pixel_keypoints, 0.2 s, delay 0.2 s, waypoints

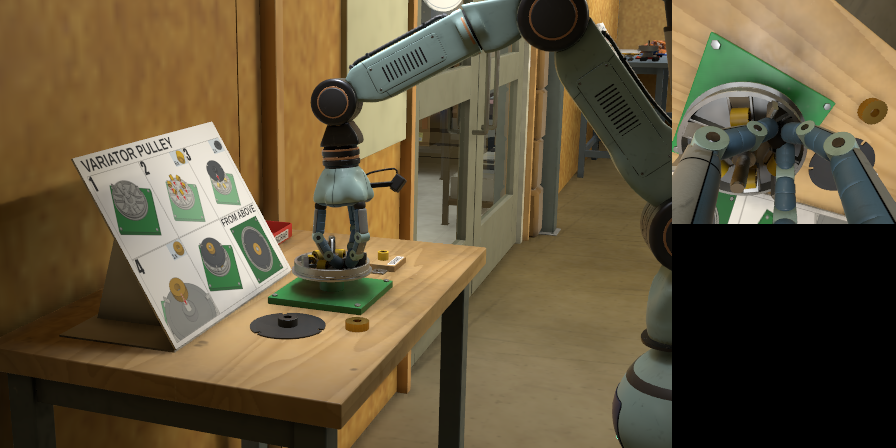R 19 56 1543, 7 99 15, -37 17 -92, 8, tips 0 -15 146, 5 3 145, -13 9 146. Base. Camera 486, 0 -97 -23

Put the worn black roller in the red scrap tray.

R506433500513542497509545502t500508496i491494495m511489493 B500500500
